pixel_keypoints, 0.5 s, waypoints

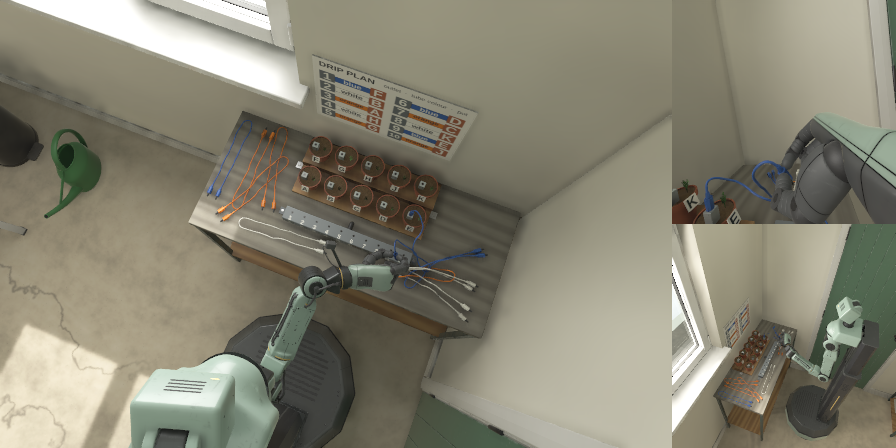R 175 90 1379, 61 -41 68, 79 35 -49, 0, tips 22 42 129, 24 69 131, 8 54 75, -13 52 67. Base. Camera 1519, 0 -24 -97

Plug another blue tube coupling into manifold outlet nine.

R534570546552533539560542541t501509496i502491496m500500501r500499500 B500500500
